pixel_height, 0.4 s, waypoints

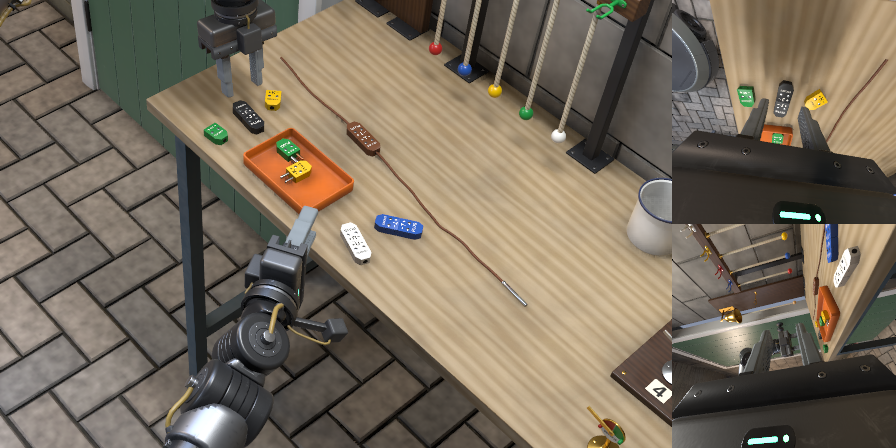R 35 1043 917, 30 0 95, 0 100 0, 34. L -70 1097 1258, 8 99 -11, 81 0 58, 42. Camera 1163, 5 75 66, 100 -7 0

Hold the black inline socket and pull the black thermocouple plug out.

R306226120 L241086057500500500500
